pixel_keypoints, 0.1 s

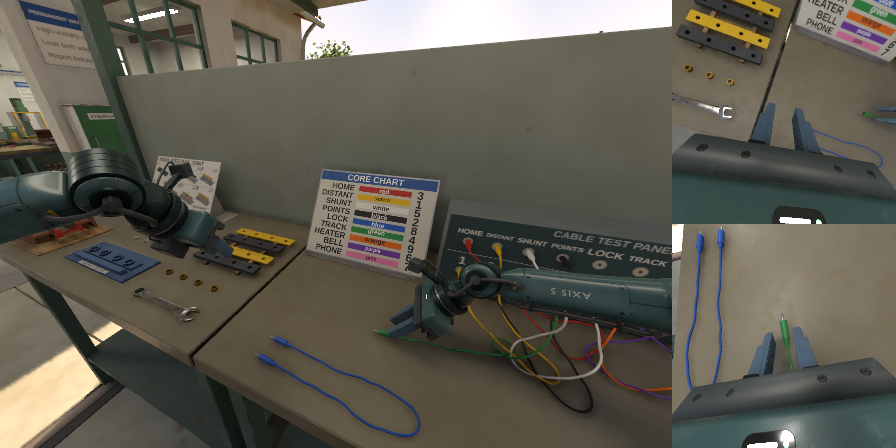R 132 225 520, -60 61 52, 32 -41 86, 26. L -225 49 453, 18 46 87, 95 13 -27, 26. Base. Camera 466, 0 -90 -43

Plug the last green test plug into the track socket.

R596622520551668519554644518 L334492500 B500500500
